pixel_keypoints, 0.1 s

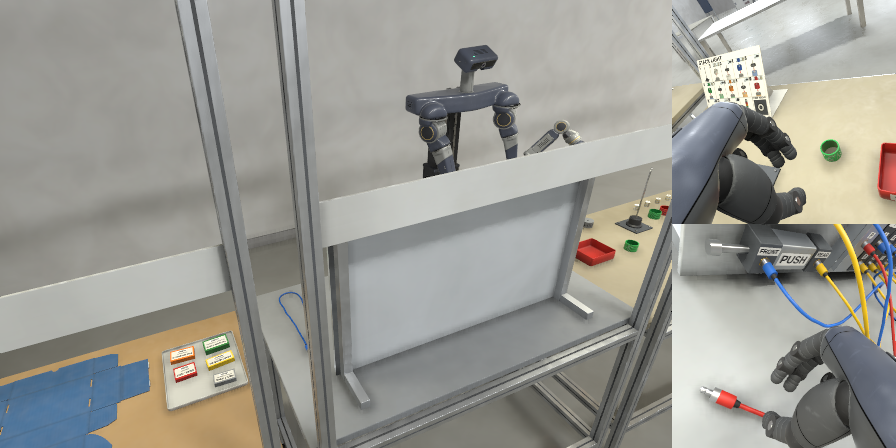R 756 100 1849, 14 91 39, -50 41 -76, 27, tips 15 26 124, 24 68 126, 6 68 125, -10 41 66, -21 39 60. L 1194 -261 2079, 9 98 16, -84 -1 54, 27, tips 15 -26 124, 23 -68 125, 6 -68 126, -10 -41 66, -22 -39 60. Base. Camera 1917, -5 -88 -48

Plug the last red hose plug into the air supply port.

R678495500679531498677537503t500499500i500500500m500500500r500500500l500500500 L750378500
